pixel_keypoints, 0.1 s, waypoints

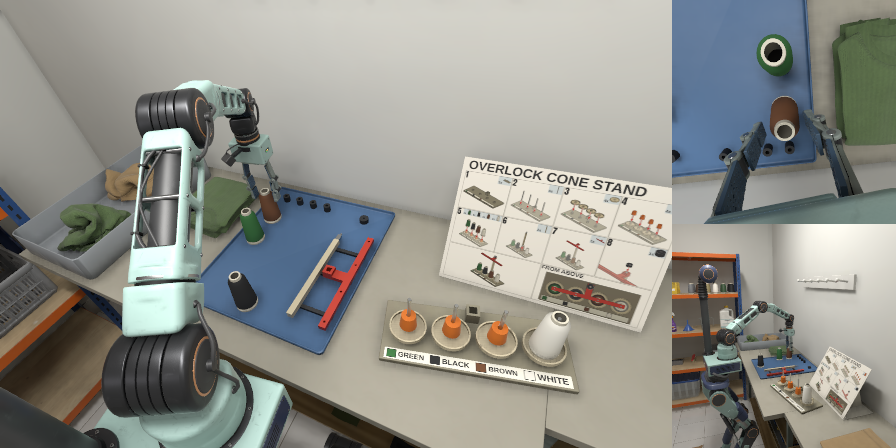R -211 -94 1083, 11 72 68, -94 -14 30, 61. Base. Camera 757, -11 -72 -68

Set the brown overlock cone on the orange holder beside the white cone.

R418401499438453503420449496 B500500500
